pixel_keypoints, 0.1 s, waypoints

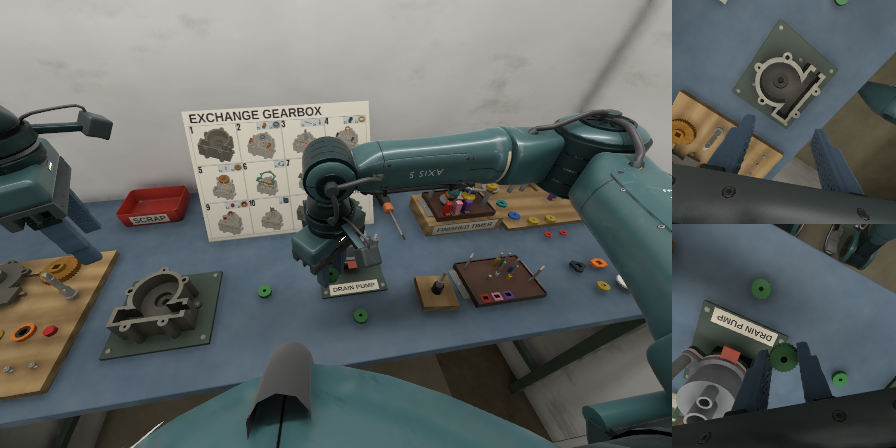R -9 85 455, 0 71 70, -68 51 -53, 27. L -340 20 359, 0 71 71, 55 59 -59, 58. Base. Head -9 45. Camera 1353, 0 -71 -70

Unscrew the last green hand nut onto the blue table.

R496571547501624521492634555 L177406499 B500500500 E499500
